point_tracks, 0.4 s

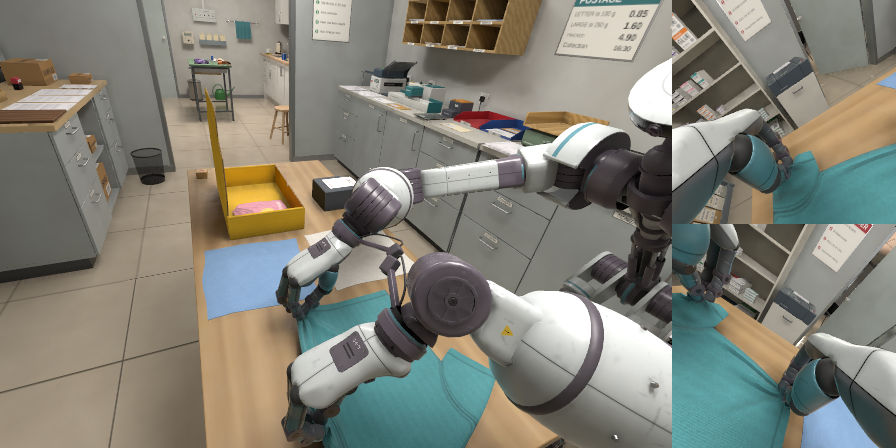R -62 175 641, -16 86 48, -91 6 -42, 0, tips 19 61 148, 26 70 154, 5 69 153. L -25 264 431, -16 86 48, 90 -7 42, 0, tips 22 -54 151, 31 -69 155, 6 -64 152. Base. Camera 525, 7 -85 -52
0: (312.0, 261.8, 0.583)
1: (309.2, 308.3, 0.645)
2: (299.9, 310.1, 0.637)
3: (0.019, 0.061, 0.148)
4: (0.026, 0.070, 0.154)
5: (0.005, 0.069, 0.153)
10: (329.9, 358.5, 0.373)
11: (323.6, 413.8, 0.435)
12: (310.0, 418.6, 0.427)
13: (0.022, -0.054, 0.151)
14: (0.031, -0.069, 0.155)
15: (0.006, -0.064, 0.152)
base: (0.000, 0.000, 0.000)

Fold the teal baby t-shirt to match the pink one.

0: (318.9, 256.8, 0.584)
1: (312.6, 304.8, 0.642)
2: (303.4, 306.1, 0.634)
3: (0.026, 0.083, 0.137)
4: (0.029, 0.047, 0.144)
5: (0.007, 0.059, 0.148)
10: (356.3, 338.4, 0.374)
11: (342.3, 398.0, 0.433)
12: (329.2, 402.1, 0.424)
13: (0.026, -0.084, 0.136)
14: (0.029, -0.043, 0.143)
15: (0.007, -0.057, 0.148)
